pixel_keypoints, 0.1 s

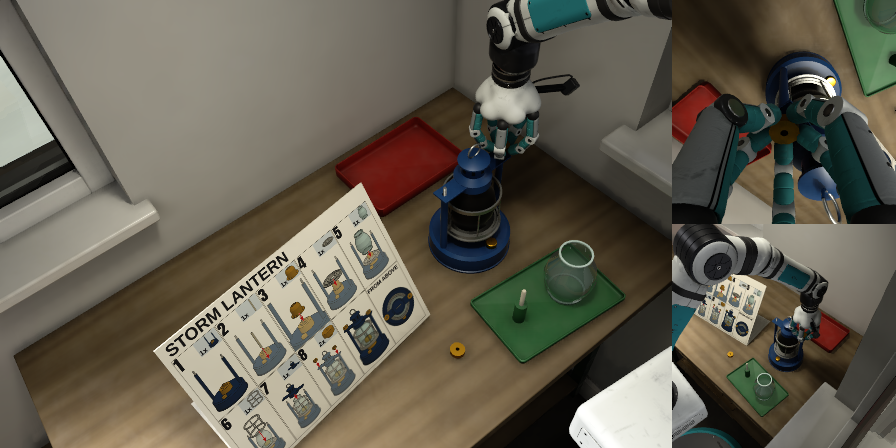R 294 -142 1136, 12 61 78, -80 53 -29, 21, tips 0 -18 146, 17 -7 147, 11 15 146, -11 15 146, -18 -5 146. Base. Camera 1065, -12 -61 -78

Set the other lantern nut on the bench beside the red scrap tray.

R671286485669362484659372488t500507497i487505493m494491494r508490494l512504493
